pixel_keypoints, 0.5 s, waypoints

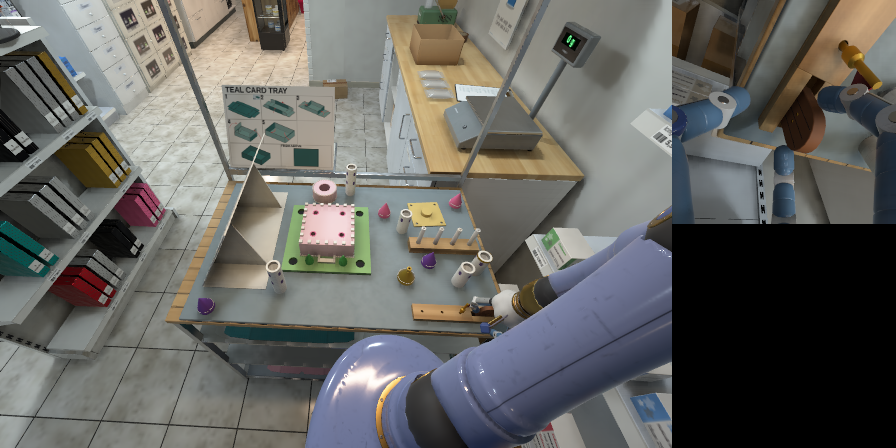R 409 246 712, 1 47 88, 5 -88 47, 58, tips 0 -37 146, 32 18 146, -32 18 147. Base. Camera 758, 0 -64 -77

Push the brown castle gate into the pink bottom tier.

R679624500655655506650620494t500508500i490494498m510494498
